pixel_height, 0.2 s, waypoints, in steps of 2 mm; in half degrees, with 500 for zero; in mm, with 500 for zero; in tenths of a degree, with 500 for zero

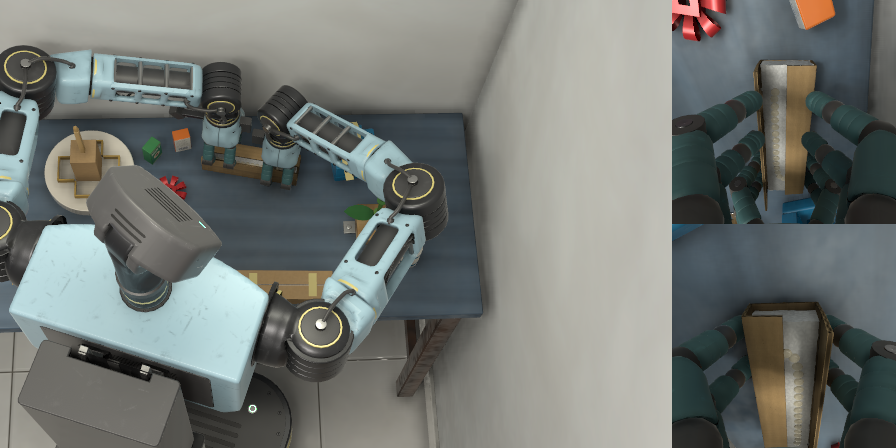R 31 1869 833, 0 100 0, -18 0 -98, 47, tips 19 -31 130, 19 32 131, -19 32 132, -19 -31 131. L -73 1825 847, 0 100 0, 16 0 99, 32, tips 19 24 131, 19 -24 131, -19 -24 131, -19 23 131. Base. Camera 2667, 7 93 36, 100 -7 0

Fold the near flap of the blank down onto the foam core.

R280165399500500500485t500519495i500470490m500471490r500529490 L225141417500500500499t500500500i500500500m500501501r500500500 B500500500
